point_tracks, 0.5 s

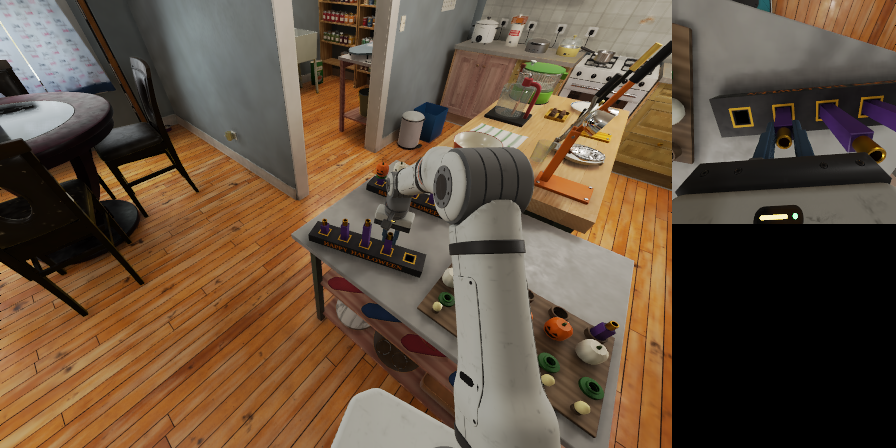R 178 51 871, 0 71 71, -92 -28 28, 22. Base. Camera 745, 0 -71 -70
0: (394.4, 211.6, 0.786)
1: (394.7, 240.2, 0.865)
2: (382.2, 236.3, 0.877)
base: (0.000, 0.000, 0.000)

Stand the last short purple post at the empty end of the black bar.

0: (394.4, 211.7, 0.786)
1: (396.5, 240.8, 0.864)
2: (380.5, 235.9, 0.879)
